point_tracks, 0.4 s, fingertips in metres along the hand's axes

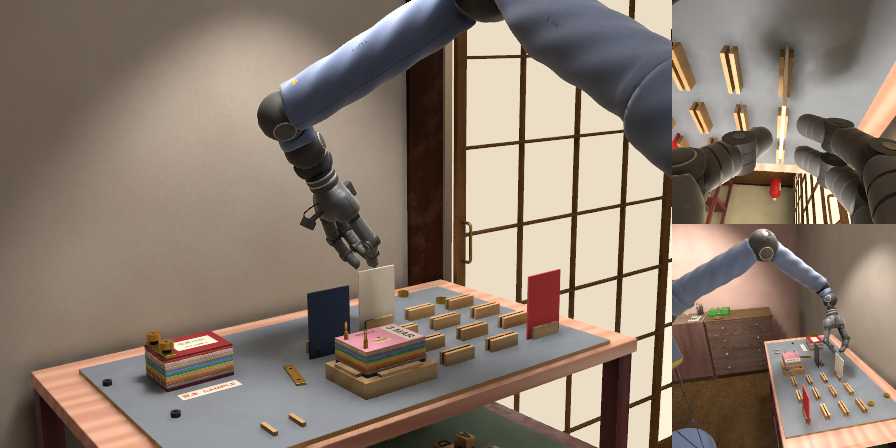R 57 65 1634, 44 79 44, -57 -14 81, 19, tips 0 -21 177, 15 20 178, -15 20 178. Base. Camera 552, -2 -98 -20
0: (337.3, 208.0, 1.581)
1: (368.9, 257.0, 1.618)
2: (357.5, 253.6, 1.650)
3 thumb: (0.000, -0.021, 0.177)
4 index: (0.015, 0.020, 0.178)
5 middle: (-0.015, 0.020, 0.178)
base: (0.000, 0.000, 0.000)

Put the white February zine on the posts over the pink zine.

0: (338.7, 208.5, 1.580)
1: (370.0, 257.5, 1.618)
2: (358.6, 254.0, 1.650)
